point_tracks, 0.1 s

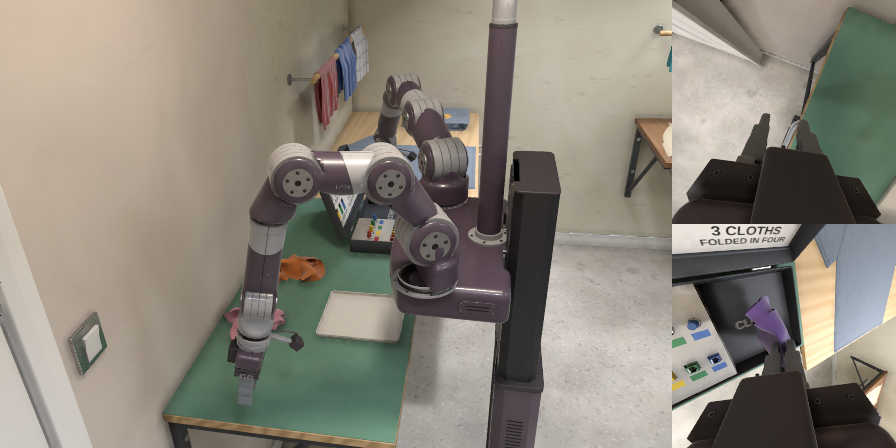R 195 -173 2134, 16 54 83, 15 -84 52, 8. L -186 350 1246, -16 89 42, 6 -41 91, 40. Base. Camera 1040, -6 -88 -47
0: (386.7, 153.4, 2.035)
1: (389.2, 177.8, 2.127)
2: (390.0, 171.4, 2.142)
10: (251.9, 343.6, 1.196)
11: (248.7, 380.8, 1.273)
12: (243.1, 399.8, 1.219)
base: (0.000, 0.000, 0.000)

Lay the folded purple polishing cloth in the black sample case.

0: (387.9, 155.2, 2.068)
1: (390.3, 177.8, 2.164)
2: (391.0, 172.2, 2.176)
10: (251.8, 343.7, 1.196)
11: (248.6, 380.9, 1.273)
12: (243.0, 399.9, 1.219)
